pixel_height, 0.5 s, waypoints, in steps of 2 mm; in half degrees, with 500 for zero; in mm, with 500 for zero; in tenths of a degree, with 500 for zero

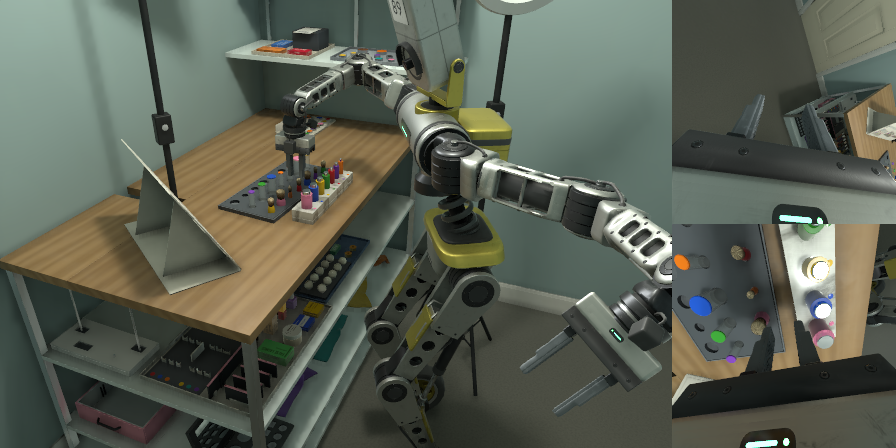R -123 681 1534, 0 100 0, 92 0 -39, 27. L 266 517 501, -71 70 -9, -50 -41 76, 50. Base. Camera 1606, 0 49 87, 100 0 0

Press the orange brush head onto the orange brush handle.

R288170453500500500500 L545386544 B500500500
